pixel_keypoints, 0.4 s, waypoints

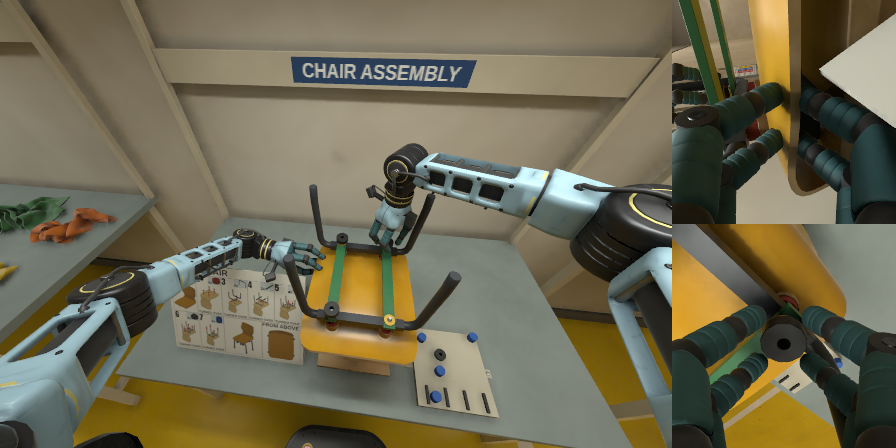R 136 44 588, 0 72 70, 78 -43 45, 22, tips 19 -19 131, 19 19 131, -19 19 131, -19 -20 131. L -48 112 637, 97 26 -2, -15 62 77, 1, tips 18 10 130, 19 -7 130, -19 -7 130, -19 11 130. Base. Camera 1503, 0 -72 -70

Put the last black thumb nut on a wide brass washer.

R556465381544530396551518401t500500500i500500500m500500500r500500500 L442541499482559495482555506t500475485i499532479m499534475r499459463 B500500500
